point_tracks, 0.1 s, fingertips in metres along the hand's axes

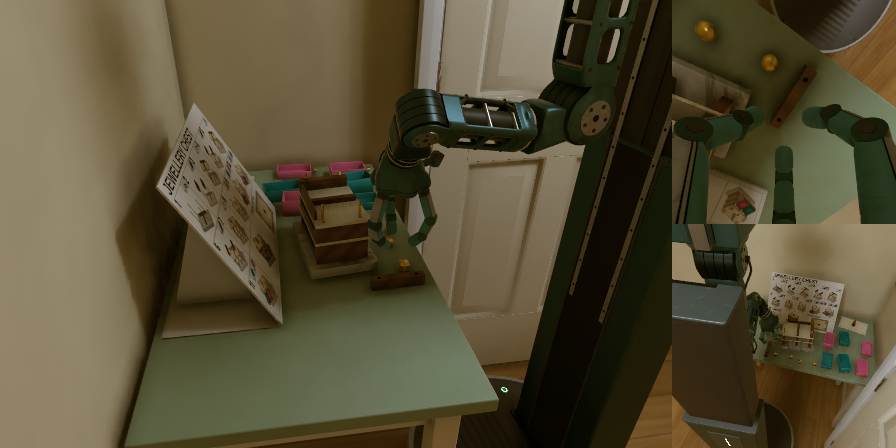R 107 20 836, 1 87 50, 19 49 -85, 40, tips 0 -29 153, 24 14 152, -25 14 152. Base. Camera 1331, -1 -87 -49
0: (399.8, 171.4, 0.777)
1: (390.9, 226.1, 0.862)
2: (401.1, 243.5, 0.811)
3 thumb: (0.000, -0.029, 0.153)
4 index: (0.024, 0.014, 0.152)
5 middle: (-0.025, 0.014, 0.152)
base: (0.000, 0.000, 0.000)

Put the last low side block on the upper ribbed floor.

0: (404.0, 192.0, 0.779)
1: (394.6, 244.9, 0.863)
2: (405.0, 263.4, 0.811)
5 middle: (-0.025, 0.015, 0.152)
base: (0.000, 0.000, -0.001)
